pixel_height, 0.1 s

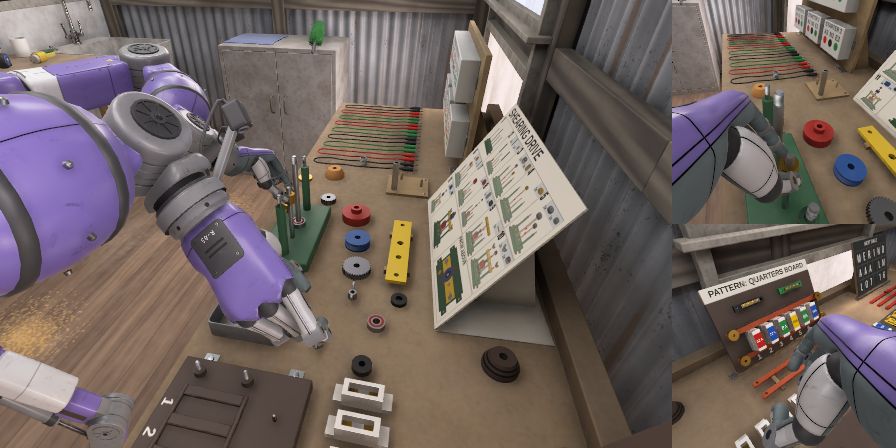R -19 290 264, 53 82 21, 37 0 -93, 25, tips 16 19 106, 16 74 108, 6 44 74, -10 40 66. L -100 396 666, 56 82 -12, -20 0 -98, 7, tips 17 -33 124, 15 -63 125, 6 -45 63, -10 -43 56. Base. Camera 529, 0 58 82, 100 0 0

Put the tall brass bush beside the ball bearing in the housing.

R316309239500500500501t500500500i500499500m500500500r500500500 L287212086500500500493t500483494i503517494m500500500r500500500 B500500500
